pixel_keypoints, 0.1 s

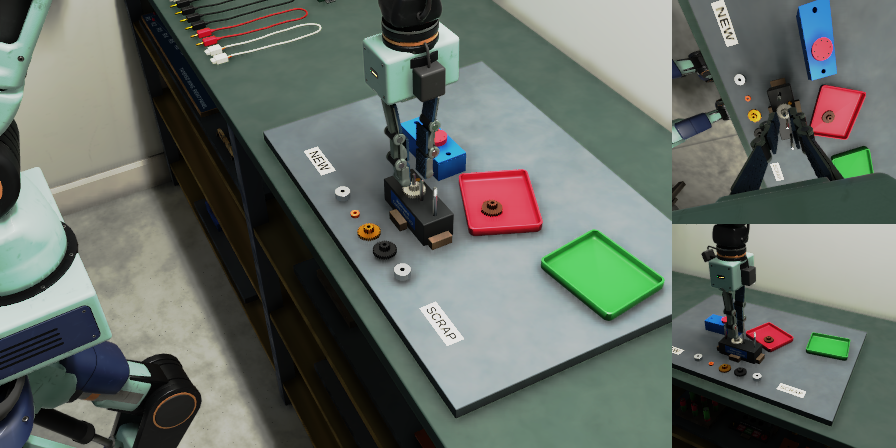R 98 -75 1062, 8 74 67, 90 -35 28, 20. Base. Camera 761, -7 -74 -67

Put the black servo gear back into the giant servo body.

R564282466552414468580399468 B500500500
